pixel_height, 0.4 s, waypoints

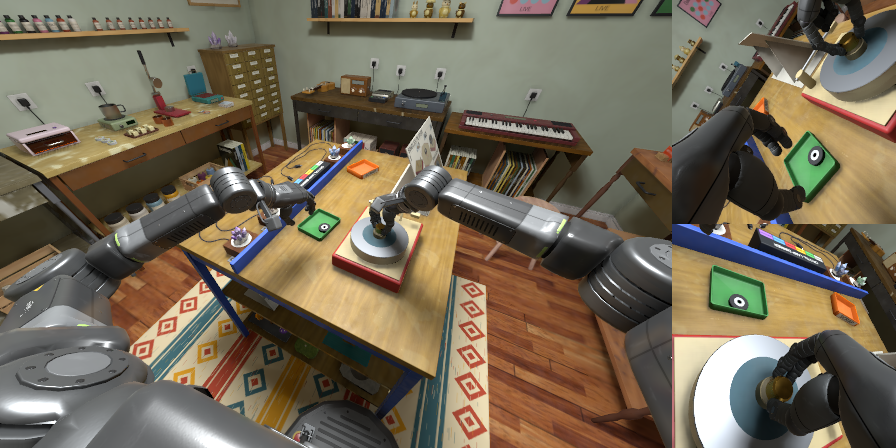R 131 447 468, 0 100 0, -39 0 92, 21, tips 16 30 124, 24 66 125, 7 66 125, -10 40 58, -21 40 53. L -101 414 483, 6 95 31, -75 25 -61, 44, tips 15 -17 124, 23 -77 125, 6 -76 125, -10 -40 66, -21 -39 60. Base. Camera 577, 0 68 73, 100 0 0

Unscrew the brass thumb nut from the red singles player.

R381226131500423500485t500513496i499493498m500493498r499502498l500501499 L299215163500500500501t500501500i500500500m500500500r500500500l500500500 B500500500
